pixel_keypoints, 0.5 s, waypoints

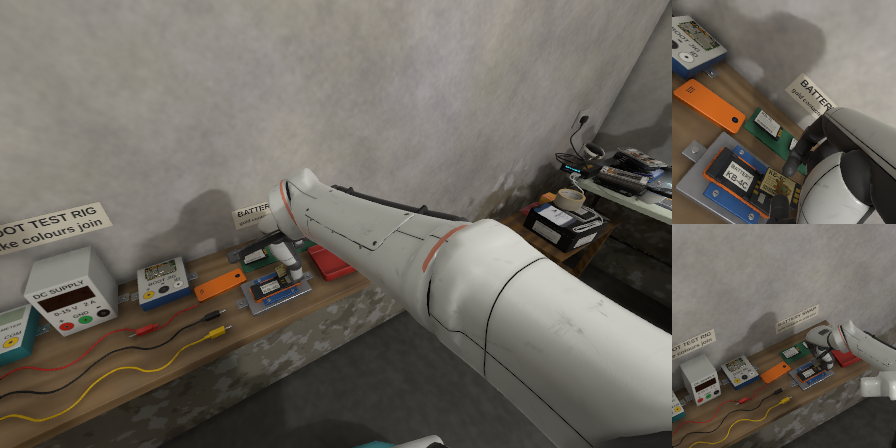R -109 99 682, 10 74 66, -50 -54 68, 14, tips 24 41 155, 25 89 157, 9 63 90, -14 60 80, -31 59 72. Camera 548, 0 -79 -61

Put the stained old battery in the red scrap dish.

R469495566492542575488535560t500506498i501493497m500501499r499502499l501500500
